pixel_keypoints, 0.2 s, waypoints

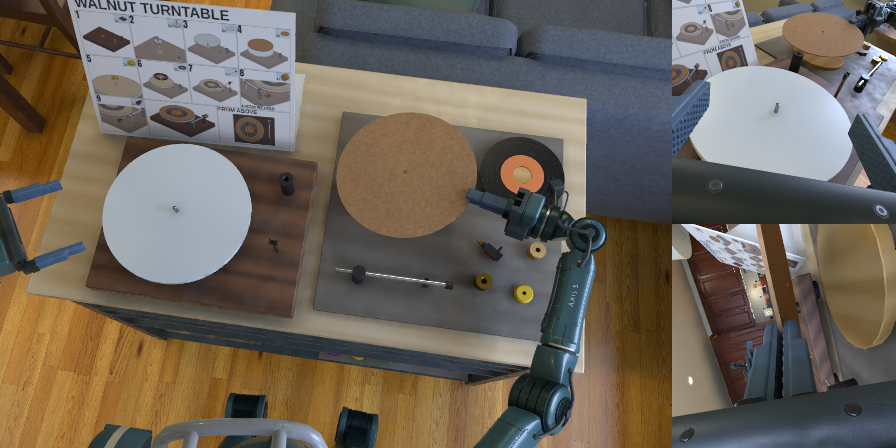R 257 -51 1090, -89 -36 29, 15 37 92, 2. L -442 -12 950, 87 -34 37, 45 85 -28, 108. Base. Camera 1137, 0 -31 -95

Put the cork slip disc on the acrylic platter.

R692501496634450488632458493 L152526501
